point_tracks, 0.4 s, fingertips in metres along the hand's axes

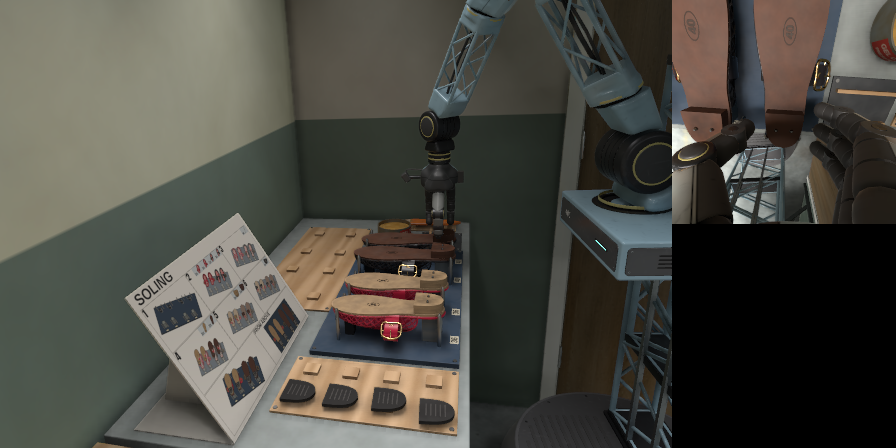R 291 -1 1418, 7 94 33, 23 -33 91, 80, tips 0 -52 176, 30 48 178, 0 51 178, -30 50 178. Camera 604, -6 -94 -33
0: (438.2, 181.5, 1.379)
1: (437.3, 228.8, 1.372)
2: (438.9, 216.9, 1.464)
3 thumb: (0.000, -0.052, 0.176)
4 index: (0.030, 0.048, 0.178)
5 middle: (0.000, 0.051, 0.178)
6 ring: (-0.030, 0.050, 0.178)

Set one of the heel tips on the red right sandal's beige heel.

0: (435.1, 177.7, 1.315)
1: (434.1, 227.2, 1.310)
2: (435.9, 215.1, 1.400)
3 thumb: (0.000, -0.052, 0.175)
4 index: (0.030, 0.049, 0.178)
5 middle: (0.000, 0.050, 0.178)
6 ring: (-0.030, 0.049, 0.178)
